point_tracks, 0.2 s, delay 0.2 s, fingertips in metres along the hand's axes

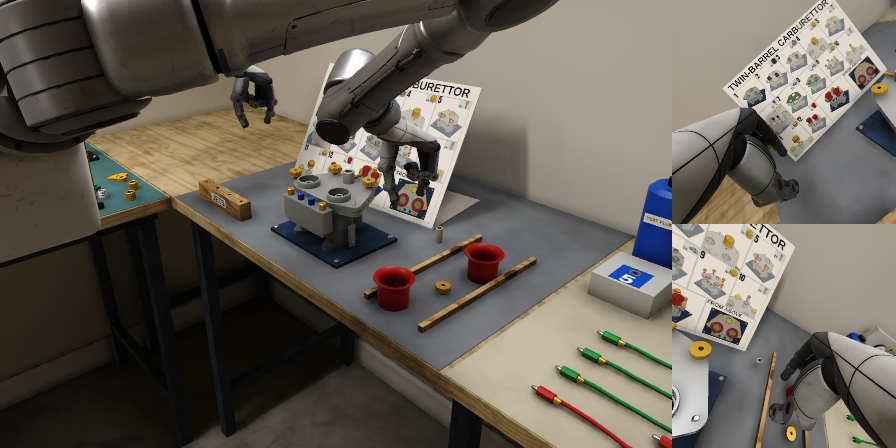R 124 -56 985, 3 90 44, 89 -22 39, 22, tips 14 24 134, 17 78 136, 7 47 79, -11 44 71. L -177 -231 1261, 2 90 44, -82 27 -50, 22, tips 14 -24 134, 17 -77 135, 7 -46 80, -11 -43 71. Base. Camera 537, -2 -89 -45
0: (408.6, 122.8, 0.932)
1: (396.2, 192.8, 0.976)
2: (416.6, 188.0, 0.993)
3 thumb: (0.014, 0.024, 0.134)
4 index: (0.017, 0.078, 0.136)
5 middle: (0.007, 0.047, 0.079)
6 ring: (-0.011, 0.044, 0.071)
10: (250.7, 63.5, 1.208)
11: (246.9, 120.3, 1.251)
12: (263.7, 117.1, 1.272)
13 thumb: (0.014, -0.024, 0.134)
14 index: (0.017, -0.077, 0.135)
15 middle: (0.007, -0.046, 0.080)
16 ring: (-0.011, -0.043, 0.071)
base: (0.000, 0.000, 0.000)

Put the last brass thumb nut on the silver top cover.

0: (434.0, 163.3, 0.899)
1: (422.0, 234.9, 0.940)
2: (437.7, 226.8, 0.965)
4 index: (0.017, 0.078, 0.135)
5 middle: (0.007, 0.047, 0.080)
6 ring: (-0.011, 0.043, 0.071)
10: (250.7, 63.5, 1.208)
11: (246.9, 120.4, 1.250)
12: (263.7, 117.1, 1.271)
14 index: (0.016, -0.077, 0.135)
15 middle: (0.007, -0.047, 0.080)
